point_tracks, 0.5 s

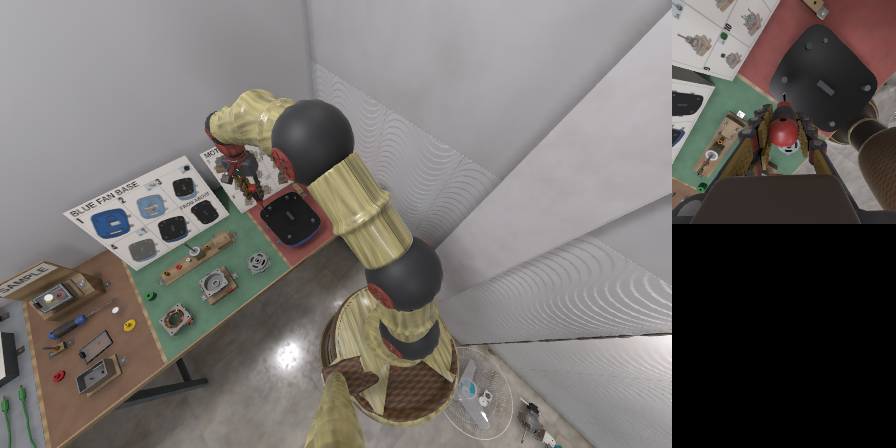R -299 -114 827, -1 50 87, 99 15 -7, 30. Camera 1704, 0 -50 -87
0: (242.8, 169.4, 0.723)
1: (247.6, 191.3, 0.829)
2: (260.7, 193.2, 0.825)

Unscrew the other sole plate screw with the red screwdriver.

0: (244.6, 169.6, 0.725)
1: (253.9, 194.5, 0.824)
2: (257.6, 190.5, 0.834)
